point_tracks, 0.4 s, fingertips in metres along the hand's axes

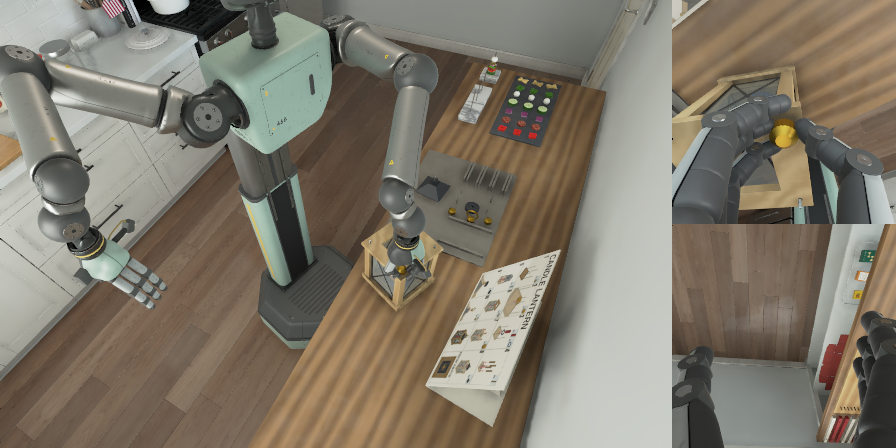R -459 135 893, 6 61 79, 94 23 -25, 126, tips 0 -75 145, 23 74 147, 0 74 147, -23 74 147. L 183 128 1103, 8 58 81, -91 37 -17, 17, tips 0 18 145, 23 -3 145, 0 -16 146, -23 -7 146. Base. Camera 1188, -6 -60 -80
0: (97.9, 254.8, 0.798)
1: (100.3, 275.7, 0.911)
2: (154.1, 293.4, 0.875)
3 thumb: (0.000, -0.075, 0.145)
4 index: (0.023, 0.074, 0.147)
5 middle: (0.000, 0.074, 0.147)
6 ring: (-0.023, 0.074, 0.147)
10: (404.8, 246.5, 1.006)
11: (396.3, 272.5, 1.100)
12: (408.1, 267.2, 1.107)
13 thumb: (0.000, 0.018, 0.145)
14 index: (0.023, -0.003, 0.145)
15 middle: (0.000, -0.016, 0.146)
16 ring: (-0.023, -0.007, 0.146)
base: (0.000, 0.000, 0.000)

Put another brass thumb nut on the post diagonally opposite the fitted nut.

0: (98.1, 254.6, 0.798)
1: (100.3, 275.5, 0.911)
2: (154.2, 293.3, 0.874)
10: (401.7, 245.7, 1.008)
11: (396.2, 269.4, 1.106)
12: (404.5, 270.8, 1.101)
13 thumb: (0.000, 0.017, 0.145)
15 middle: (0.000, -0.017, 0.146)
16 ring: (-0.023, -0.008, 0.146)
